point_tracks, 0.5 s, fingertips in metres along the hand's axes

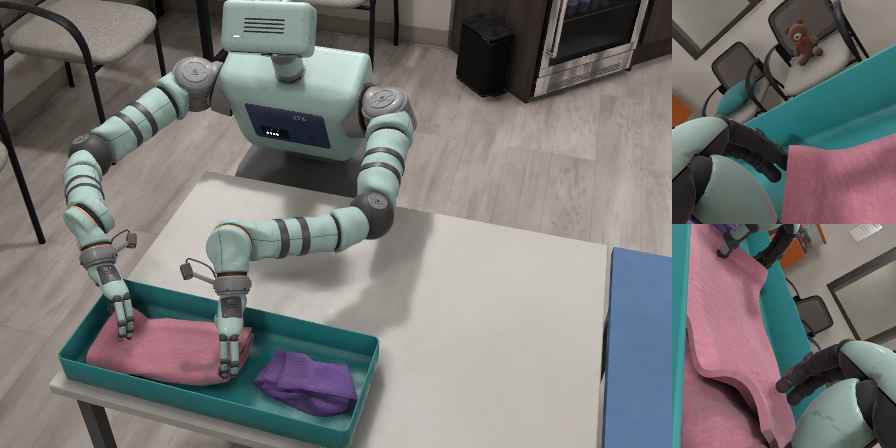R -390 185 1383, -2 95 31, 54 27 -79, 55, tips 12 5 105, 18 73 106, 4 73 106. L -190 235 1324, -10 89 45, -22 -46 86, 59, tips 13 0 104, 18 -71 106, 3 -71 105. Base. Camera 1072, 0 -76 -64
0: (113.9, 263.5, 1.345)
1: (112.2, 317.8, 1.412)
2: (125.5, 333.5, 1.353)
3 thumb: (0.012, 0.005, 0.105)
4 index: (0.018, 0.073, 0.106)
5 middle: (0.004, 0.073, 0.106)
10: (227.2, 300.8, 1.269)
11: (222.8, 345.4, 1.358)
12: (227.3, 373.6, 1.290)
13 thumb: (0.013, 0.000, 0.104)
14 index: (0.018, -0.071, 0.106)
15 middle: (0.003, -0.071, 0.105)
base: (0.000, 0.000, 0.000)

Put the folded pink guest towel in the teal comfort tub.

0: (106.2, 227.6, 1.313)
1: (104.0, 283.7, 1.385)
2: (116.9, 300.8, 1.318)
3 thumb: (0.012, 0.001, 0.105)
4 index: (0.018, 0.078, 0.106)
5 middle: (0.004, 0.079, 0.106)
10: (232.2, 267.8, 1.231)
11: (227.7, 316.1, 1.319)
12: (230.4, 343.3, 1.251)
13 thumb: (0.012, -0.002, 0.104)
14 index: (0.017, -0.077, 0.105)
15 middle: (0.003, -0.077, 0.105)
